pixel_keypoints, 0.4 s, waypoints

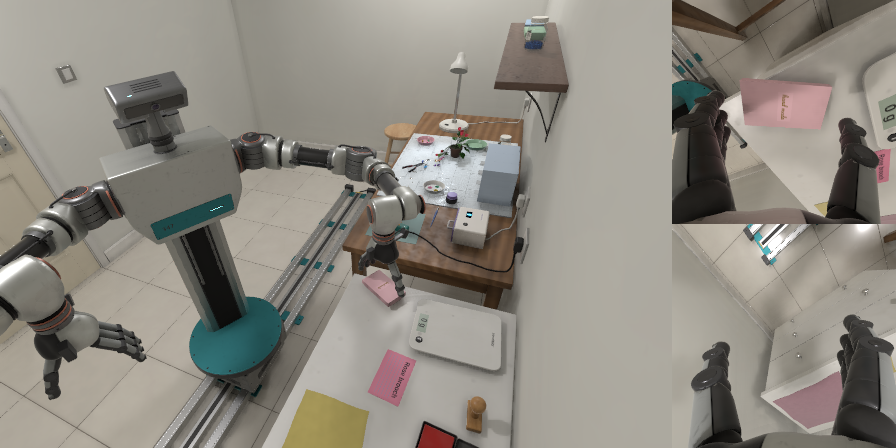R -462 279 691, 7 79 61, 81 -40 43, 126, tips 0 -75 145, 23 74 147, 0 74 147, -23 74 147. L 137 154 1042, 7 79 61, 57 47 -68, 126, tips 0 76 145, 23 -74 147, 0 -74 147, -23 -74 146. Base. Camera 892, -7 -79 -61

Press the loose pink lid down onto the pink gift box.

R229657500 L546509467563578471531539468t500500500i500501500m500500500r500500500 B500500500
